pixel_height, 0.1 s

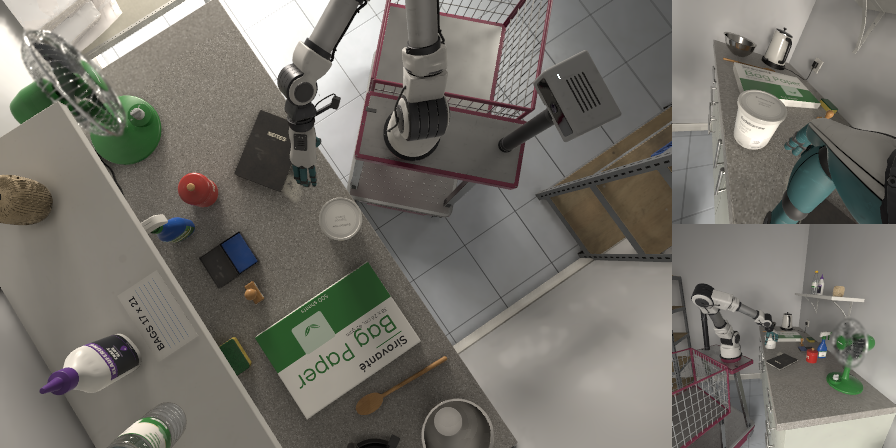R -58 1015 244, 15 99 -4, -15 -2 -99, 96, tips 15 -12 123, 21 106 124, 4 106 125, -13 107 122. Camera 1131, 0 100 8, 100 0 0

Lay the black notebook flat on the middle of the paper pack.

R306159073499500498500t500500500
